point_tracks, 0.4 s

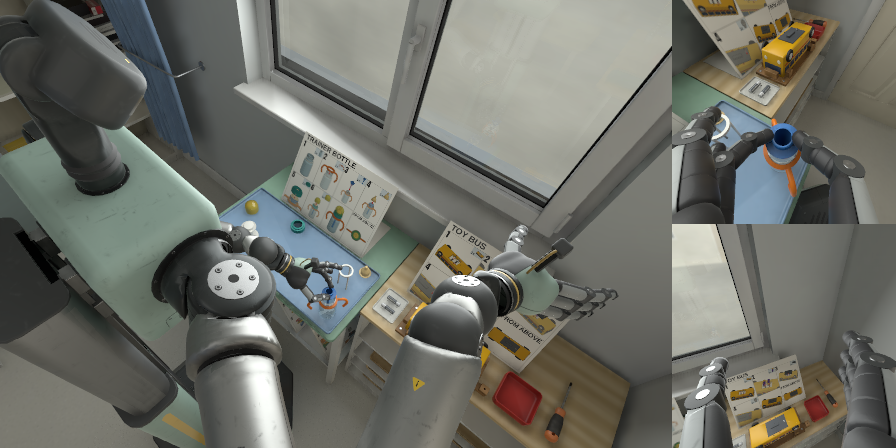R 345 66 572, 82 -15 56, 48 70 -52, 126, tips 0 -75 145, 23 74 147, 0 74 147, -23 74 147. L -26 198 1084, 73 54 42, -24 78 -59, 20, tips 0 18 145, 23 -77 145, 0 -19 146, -23 -77 145. Base. Camera 1139, 7 -61 -79
0: (512.8, 283.7, 0.505)
1: (519.6, 231.8, 0.610)
2: (594.2, 303.1, 0.534)
3: (0.000, -0.075, 0.145)
4: (0.023, 0.074, 0.147)
5: (0.000, 0.074, 0.147)
6: (-0.023, 0.074, 0.147)
10: (294.9, 270.1, 1.034)
11: (324.6, 295.7, 1.072)
12: (328.0, 283.7, 1.095)
13: (0.000, 0.018, 0.145)
14: (0.023, -0.077, 0.145)
15: (0.000, -0.019, 0.146)
16: (-0.023, -0.077, 0.145)
base: (0.000, 0.000, 0.000)

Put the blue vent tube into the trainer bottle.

0: (512.5, 283.9, 0.505)
1: (519.5, 231.8, 0.610)
2: (594.1, 303.1, 0.534)
10: (294.8, 272.1, 1.042)
11: (324.9, 295.0, 1.084)
12: (327.0, 287.6, 1.099)
13: (0.000, 0.012, 0.142)
15: (0.000, -0.010, 0.143)
